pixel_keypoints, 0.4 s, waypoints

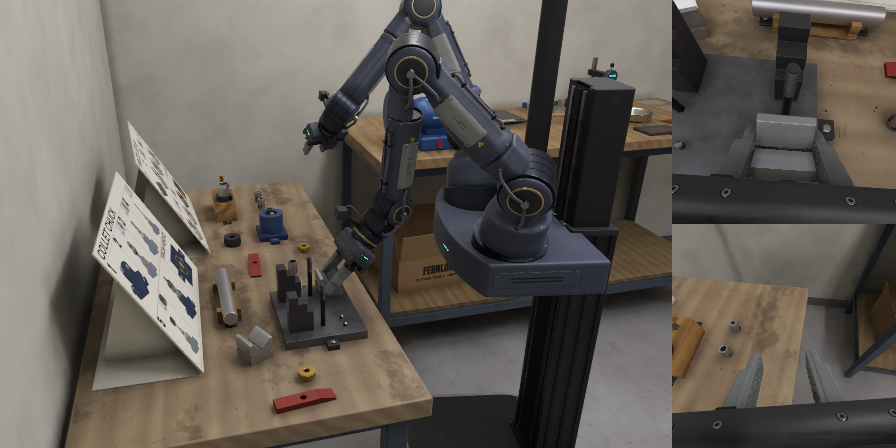R -62 -216 1731, -35 36 86, 88 -19 44, 42. L -23 128 1315, -64 75 14, -26 -39 88, 50. Base. Camera 1542, 0 -92 -40

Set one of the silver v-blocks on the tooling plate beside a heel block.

R492355500 L524528502486580499493600505 B500500500
